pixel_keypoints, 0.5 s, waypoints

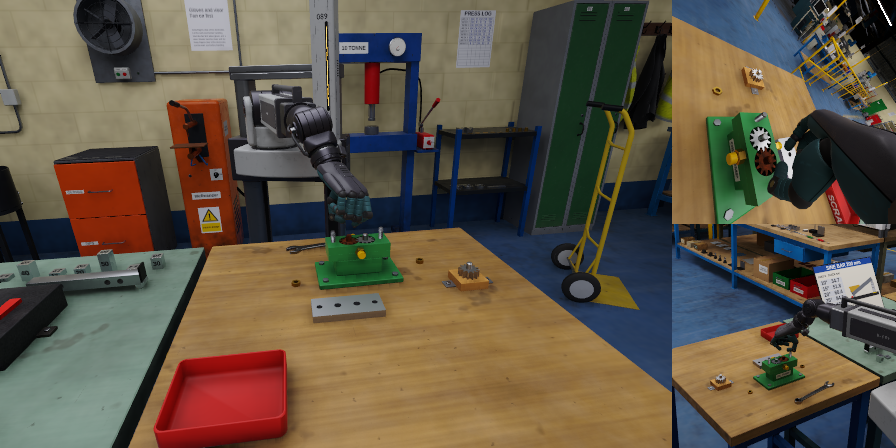R 23 7 766, -10 97 24, 75 23 -62, 5, tips 17 31 104, 18 65 105, 6 37 87, -9 31 78, -18 32 71. Base. Camera 394, -2 -93 -36

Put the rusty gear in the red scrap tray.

R516441515506522512513525517t501506497i501492497m500499498r500500498l501501498 B500500500
